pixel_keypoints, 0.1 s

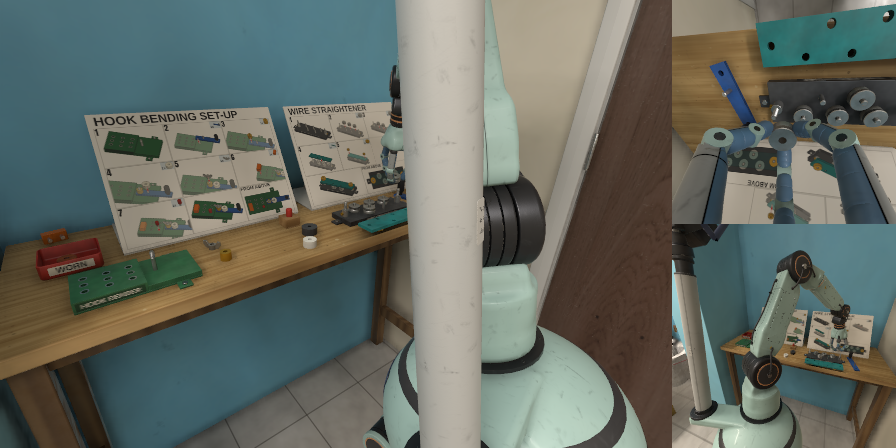R 165 -135 972, -1 80 60, -100 3 -6, 25, tips 0 -22 146, 17 9 146, -17 10 146. Base. Camera 364, 2 -91 -41

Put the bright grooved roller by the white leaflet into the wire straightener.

R555370492557435479546434478t500512495i484491492m516490492 B500500500
